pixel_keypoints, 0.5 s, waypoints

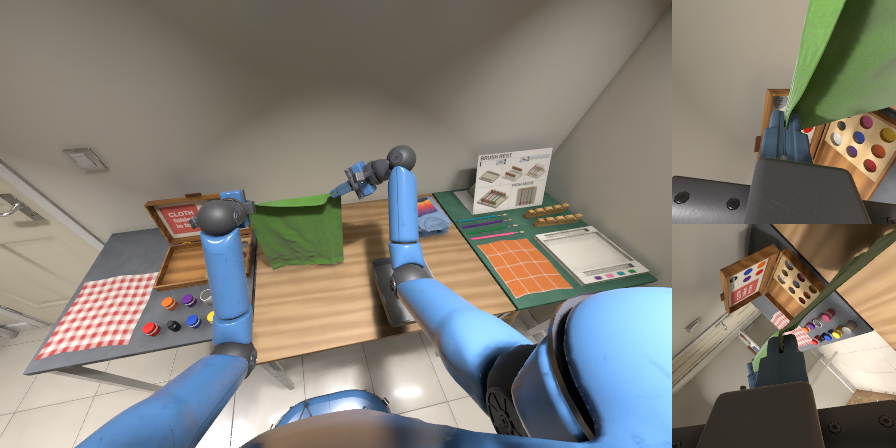R -1 -100 713, -77 31 55, 48 86 19, 2. L -274 -58 675, -15 -21 97, 10 97 23, 2. Base. Camera 845, 0 -68 -74

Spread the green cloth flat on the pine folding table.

R527397516495420520496425517 L395440523407441518407435521 B500500500
